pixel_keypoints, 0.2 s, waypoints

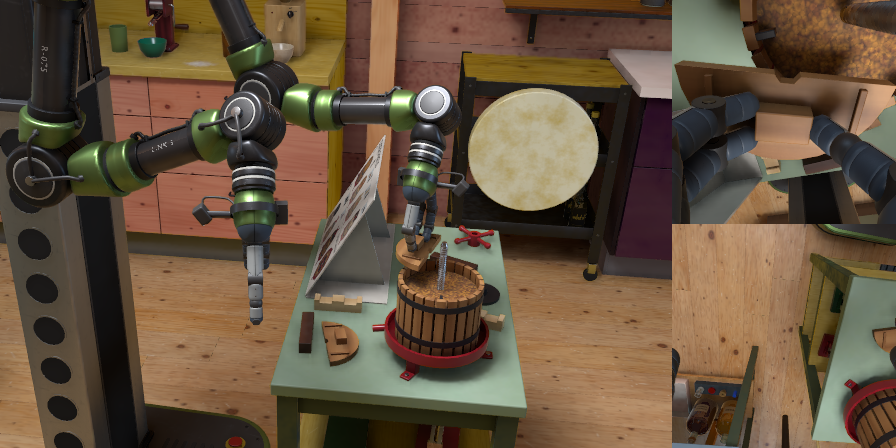R -116 89 1120, -2 89 45, -9 -45 89, 126, tips 0 -75 146, 12 74 147, -12 74 147. L 148 26 1420, -2 89 45, -41 41 -82, 29, tips 0 23 145, 12 -23 146, -12 -23 146. Base. Camera 856, 2 -90 -44

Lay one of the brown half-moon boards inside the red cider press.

R417478500419630500419553500i500500500m500500500 L587449471581546474582534468t500494498i500504499m500504499 B500500500
